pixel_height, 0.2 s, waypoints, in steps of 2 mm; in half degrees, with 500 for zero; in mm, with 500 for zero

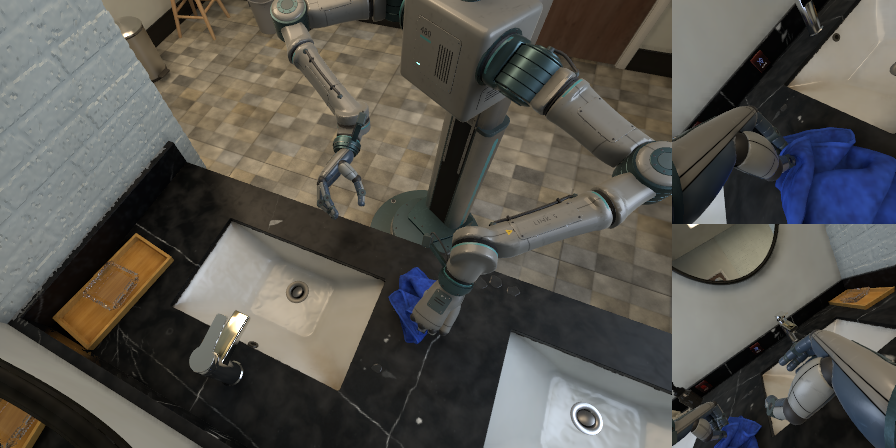R -37 670 435, 38 35 -86, -92 0 -40, 48, tips 15 16 122, 21 79 123, 4 79 123, -13 80 119, -28 81 107. L 118 800 215, 1 100 1, 64 -1 76, 0, tips 15 -40 123, 20 -53 120, 4 -48 123, -12 -47 120, -28 -50 106. Camera 1643, -8 86 50, 100 9 0

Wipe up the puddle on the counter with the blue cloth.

R346206487500500500501t500500500i500500500m500500500r500500500l500499500 L416319414499500500500t506460474i500520491m502512493r500500500l500500500
